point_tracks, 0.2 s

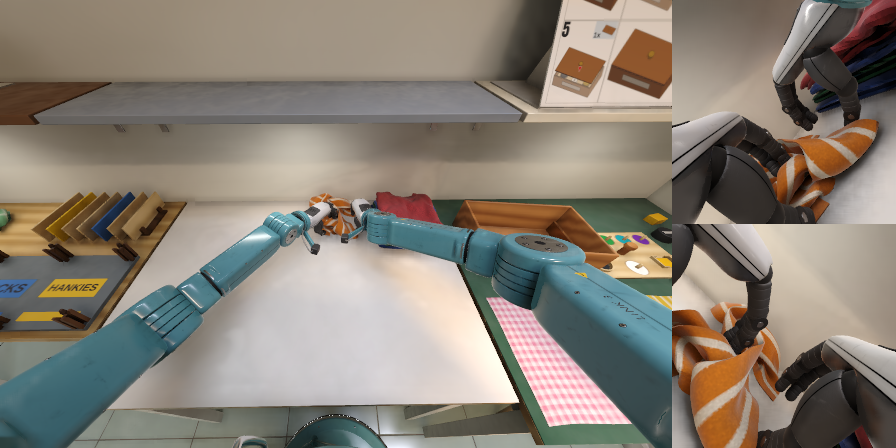R 68 -11 752, -6 39 92, -13 -92 38, 45, tips 15 17 124, 21 77 126, 4 77 126. L -27 0 739, 23 36 90, -47 85 -22, 45, tips 15 -17 124, 21 -77 126, 4 -78 126. Base. Head 0 46. Camera 1338, 0 -70 -72
0: (361.2, 203.1, 0.641)
1: (357.0, 228.8, 0.740)
2: (353.7, 211.1, 0.764)
3: (0.015, 0.017, 0.124)
4: (0.021, 0.077, 0.126)
5: (0.004, 0.077, 0.126)
10: (315.7, 207.6, 0.631)
11: (322.0, 231.6, 0.732)
12: (331.6, 214.7, 0.746)
13: (0.015, -0.017, 0.124)
14: (0.021, -0.077, 0.126)
15: (0.004, -0.078, 0.126)
base: (0.000, 0.000, 0.000)
head: (-0.001, 0.799)

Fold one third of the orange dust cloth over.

0: (361.3, 203.4, 0.642)
1: (357.1, 229.1, 0.741)
2: (353.8, 211.4, 0.765)
3: (0.015, 0.017, 0.125)
10: (315.7, 207.7, 0.631)
11: (322.0, 231.7, 0.732)
12: (331.6, 214.8, 0.747)
14: (0.021, -0.076, 0.126)
15: (0.004, -0.077, 0.126)
head: (-0.001, 0.796)
